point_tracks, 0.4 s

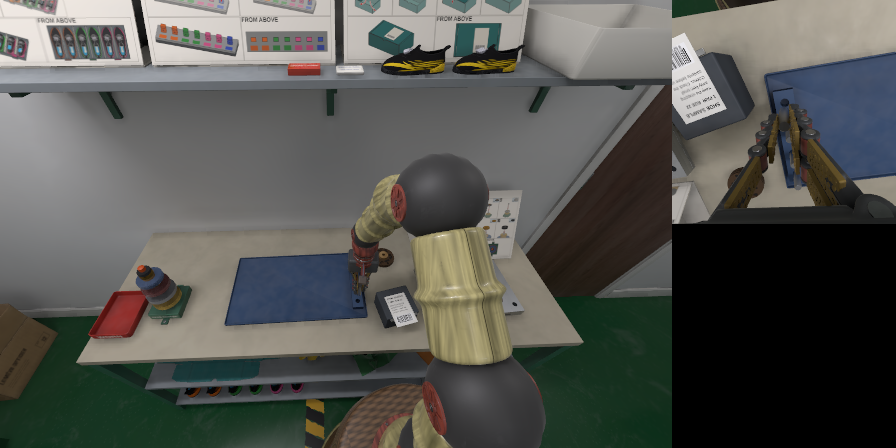R 84 219 939, 0 70 72, -100 -4 4, 14. Base. Camera 950, 0 -70 -71
0: (361.3, 265.5, 0.853)
1: (363.8, 285.7, 0.939)
2: (354.0, 285.2, 0.940)
base: (0.000, 0.000, 0.000)

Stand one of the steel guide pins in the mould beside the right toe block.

0: (382.3, 260.1, 0.833)
1: (382.1, 281.3, 0.918)
2: (373.6, 280.9, 0.919)
